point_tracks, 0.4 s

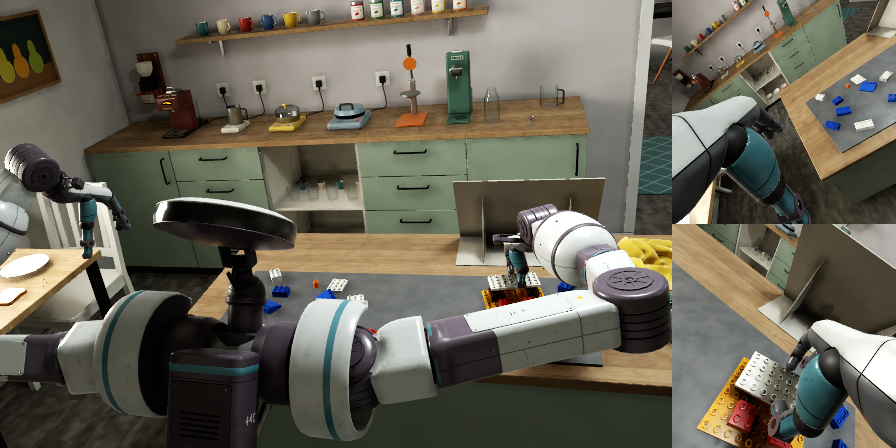R 482 149 1640, 7 90 43, 5 -44 90, 33, tips 24 22 139, 24 94 141, 9 56 79. L -547 31 1445, 13 90 42, -28 44 -85, 119, tips 21 14 152, 30 -130 154, 6 -130 154. Base. Camera 962, -13 -90 -42
0: (516.4, 238.7, 1.588)
1: (515.9, 283.4, 1.616)
2: (511.7, 273.2, 1.664)
3: (0.024, 0.022, 0.139)
4: (0.024, 0.094, 0.141)
5: (0.009, 0.056, 0.079)
10: (89.8, 189.6, 1.395)
11: (86.5, 250.1, 1.386)
12: (121.7, 223.2, 1.504)
13: (0.021, 0.014, 0.152)
14: (0.030, -0.130, 0.154)
15: (0.006, -0.130, 0.154)
base: (0.000, 0.000, 0.000)

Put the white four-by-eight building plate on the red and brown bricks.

0: (517.2, 242.6, 1.593)
1: (516.3, 285.5, 1.628)
2: (513.3, 278.1, 1.662)
3: (0.024, 0.031, 0.137)
4: (0.025, 0.084, 0.138)
10: (89.6, 189.7, 1.395)
11: (86.3, 250.2, 1.386)
12: (121.6, 223.3, 1.505)
